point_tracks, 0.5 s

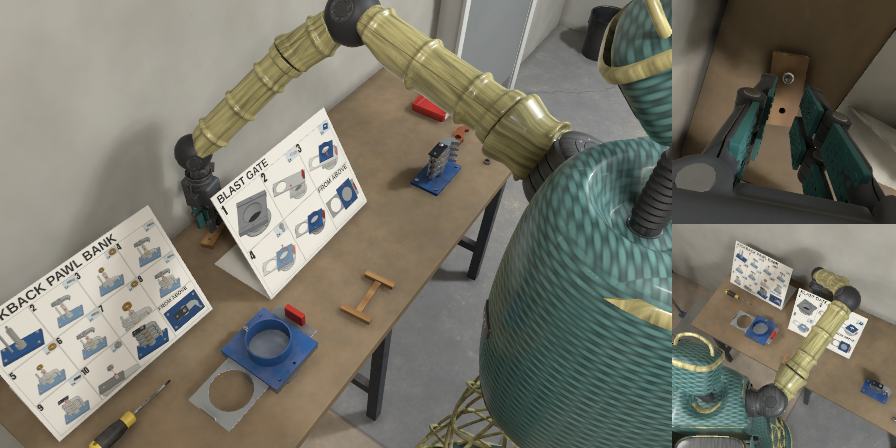R -330 -10 1519, 0 67 74, 91 31 -29, 24. Base. Camera 2028, 0 -68 -74
0: (200.6, 185.9, 1.430)
1: (201.4, 216.5, 1.525)
2: (215.6, 221.8, 1.512)
base: (0.000, 0.000, 0.000)

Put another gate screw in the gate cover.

0: (202.9, 192.4, 1.452)
1: (203.5, 222.1, 1.547)
2: (217.4, 227.4, 1.535)
